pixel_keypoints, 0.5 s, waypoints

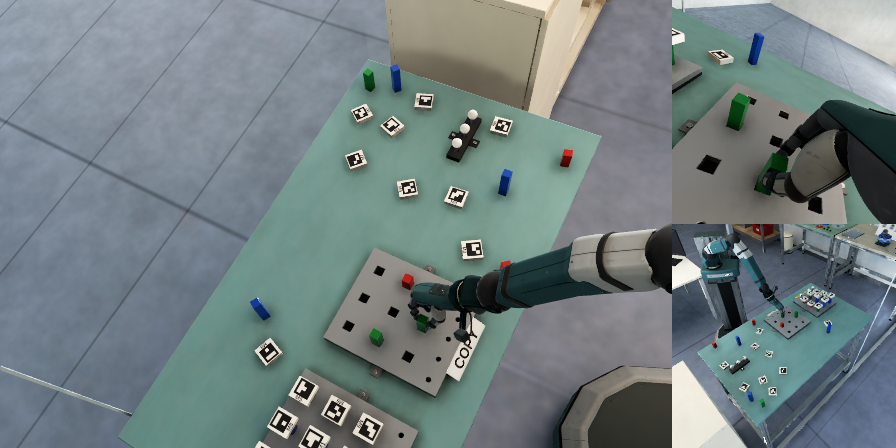R 187 206 1281, -7 64 77, -77 -52 37, 8, tips 16 29 124, 16 60 126, 7 44 63. Base. Camera 1322, -15 -45 -88

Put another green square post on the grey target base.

R595595500592647500578633501t500497500i500503500m500500501
